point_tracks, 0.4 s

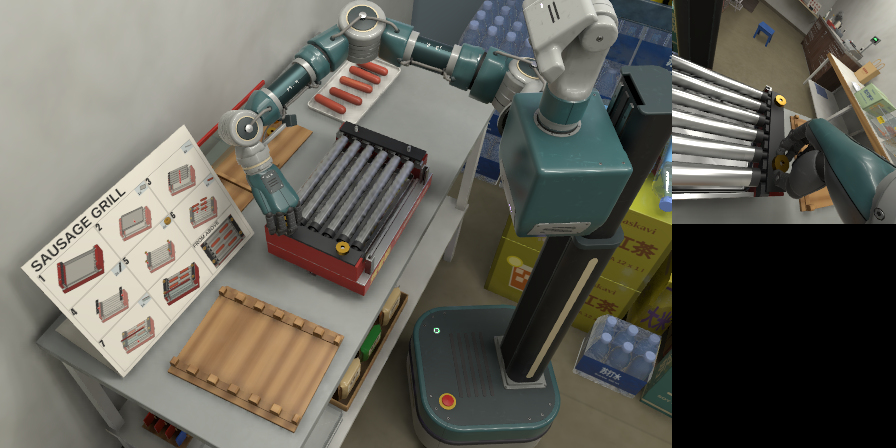R -105 -7 1352, 0 60 80, 63 62 -47, 19, tips 13 29 124, 22 63 125, 3 63 125, -13 57 122, -27 59 109. Base. Camera 1196, 1 -61 -79
0: (280.8, 181.6, 1.256)
1: (278.9, 213.7, 1.361)
2: (290.0, 225.2, 1.343)
3: (0.013, 0.029, 0.124)
4: (0.022, 0.063, 0.125)
5: (0.003, 0.063, 0.125)
6: (-0.013, 0.057, 0.122)
7: (-0.027, 0.059, 0.109)
base: (0.000, 0.000, 0.000)

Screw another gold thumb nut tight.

0: (280.5, 180.3, 1.257)
1: (283.3, 214.3, 1.359)
2: (284.7, 223.4, 1.345)
3: (0.018, 0.048, 0.118)
4: (0.020, 0.051, 0.122)
5: (0.004, 0.057, 0.123)
